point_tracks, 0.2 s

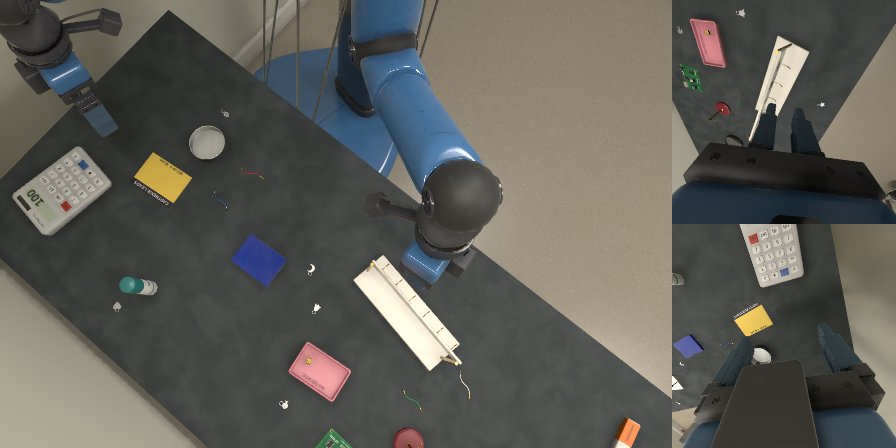R -382 -186 728, -6 32 94, -63 -75 22, 94. L 127 68 681, 0 43 90, 60 -72 35, 24. Base. Camera 832, 0 -19 -98
0: (47.6, 50.3, 0.614)
1: (107.0, 128.4, 0.715)
2: (69.2, 77.3, 0.740)
10: (439.7, 236.5, 0.572)
11: (430.8, 258.9, 0.688)
12: (414.3, 281.9, 0.673)
base: (0.000, 0.000, 0.000)

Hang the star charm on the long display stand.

0: (47.7, 50.4, 0.614)
1: (107.1, 128.5, 0.715)
2: (69.2, 77.4, 0.740)
10: (452.4, 234.1, 0.585)
11: (436.8, 251.7, 0.703)
12: (432.5, 279.4, 0.686)
